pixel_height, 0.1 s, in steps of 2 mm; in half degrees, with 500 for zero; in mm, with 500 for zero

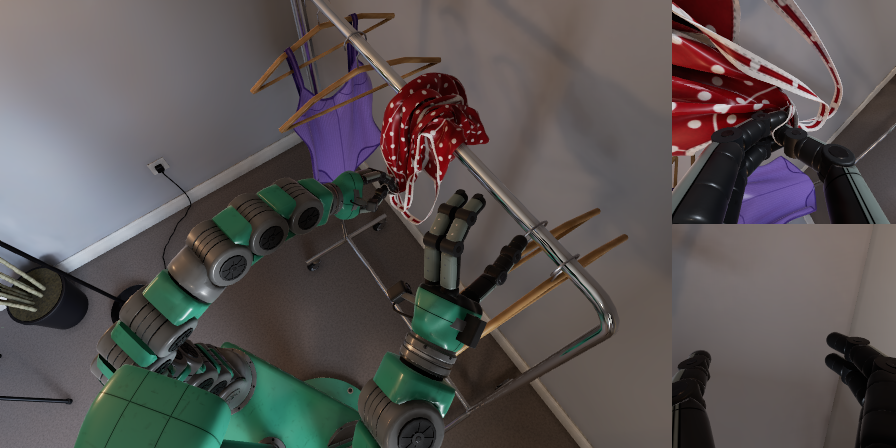R 119 492 238, 46 -33 82, -60 -80 1, 113, tips 0 -81 143, 12 49 147, -12 49 147. L 11 843 498, 68 58 45, -17 72 -67, 0, tips 0 -3 142, 12 -3 147, -12 -2 147. Camera 2202, -10 89 44, 99 11 0

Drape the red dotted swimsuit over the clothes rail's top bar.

R487222855500500500501i500500500m500499499 L385187679500500500500t500481487i500521488m500519489
